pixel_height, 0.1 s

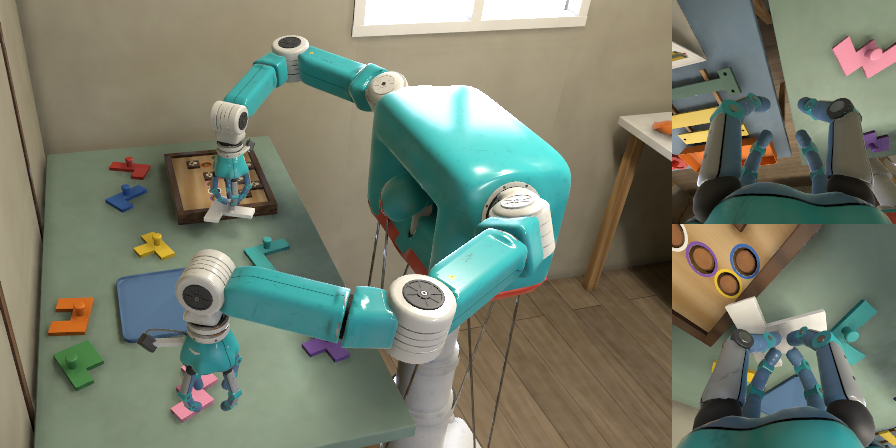R -198 898 1441, 1 100 -1, 33 -1 -94, 13, tips 0 -13 121, 13 0 121, 0 13 121, -13 0 121. L -140 815 749, 0 100 -1, -78 1 63, 45, tips 0 29 123, 29 0 123, 0 -29 123, -29 0 123. Base. Camera 993, 3 55 83, 100 -6 0

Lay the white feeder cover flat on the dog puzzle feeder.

R219188094500480500487t500519488i472500480m500473481r528500479 L211392177500500500499t500499500i499500500m500500500r500500500 B500500500
